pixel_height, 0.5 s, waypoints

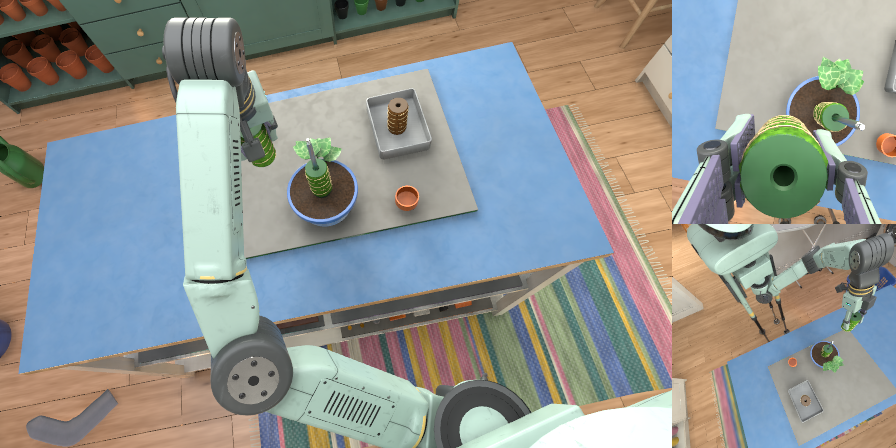R -193 552 391, -9 97 23, 93 0 37, 46. Base. Camera 899, -9 92 38, 99 10 0

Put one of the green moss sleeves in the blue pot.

R300117342500509500494 B500500500
